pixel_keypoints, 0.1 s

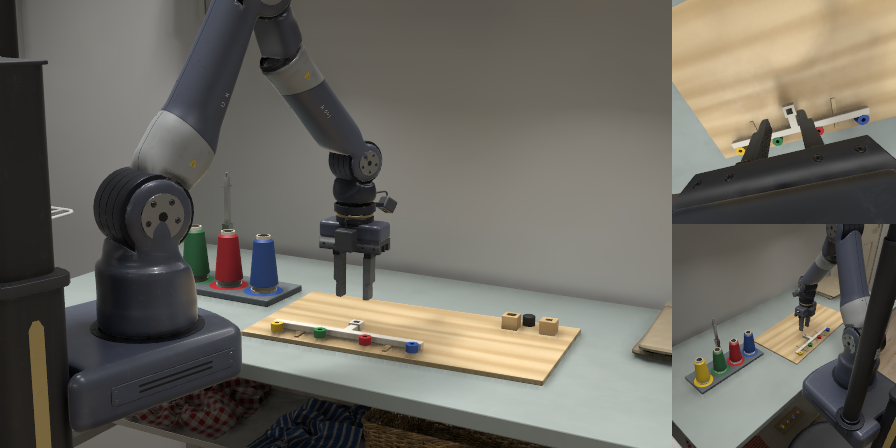R 31 113 1646, 0 97 22, 90 10 -43, 39. Camera 544, 0 -98 -21

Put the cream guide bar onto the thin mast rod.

R522512498506611497537618497
